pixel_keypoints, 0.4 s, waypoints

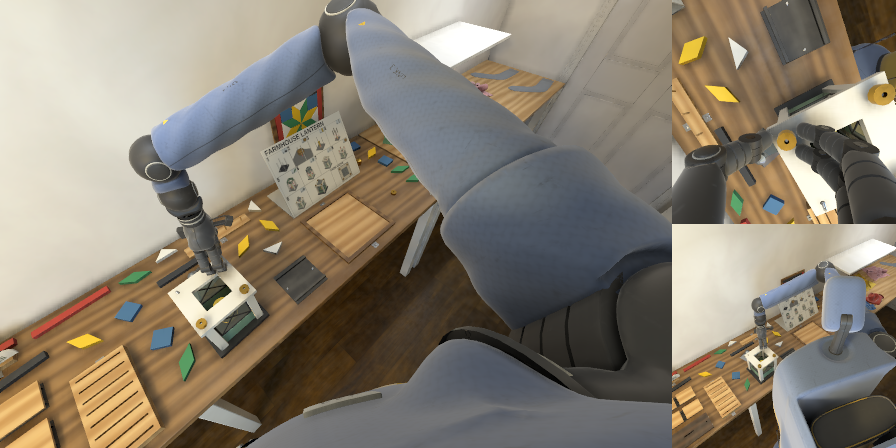R -347 100 818, 0 64 77, 28 74 -61, 29, tips 0 -26 176, 15 25 178, -15 26 178. Base. Camera 902, 0 -64 -77

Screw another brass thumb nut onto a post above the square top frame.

R371495483386522489385547481t500500500i500500501m500499501 B500500500
